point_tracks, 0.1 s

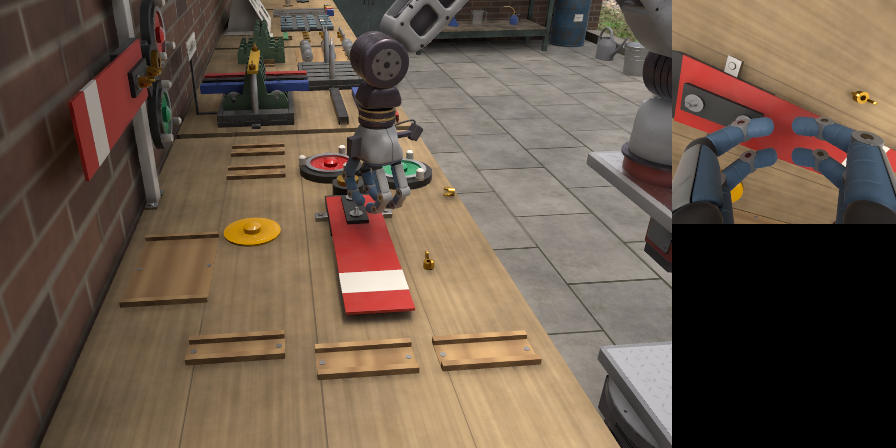R 66 -30 1026, 0 89 46, 52 39 -76, 17, tips 18 -17 130, 18 16 130, -18 15 130, -18 -15 130. Base. Camera 522, -1 -88 -47
0: (375.1, 139.9, 0.971)
1: (366.9, 202.0, 1.040)
2: (379.2, 209.9, 1.012)
3: (0.018, -0.017, 0.130)
4: (0.018, 0.016, 0.130)
5: (-0.018, 0.015, 0.130)
6: (-0.018, -0.015, 0.130)
base: (0.000, 0.000, 0.000)

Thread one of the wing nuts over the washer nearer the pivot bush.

0: (390.2, 144.6, 0.950)
1: (379.3, 208.9, 1.015)
2: (395.5, 214.7, 0.996)
3: (0.018, -0.016, 0.130)
4: (0.018, 0.015, 0.130)
5: (-0.018, 0.015, 0.131)
6: (-0.018, -0.014, 0.130)
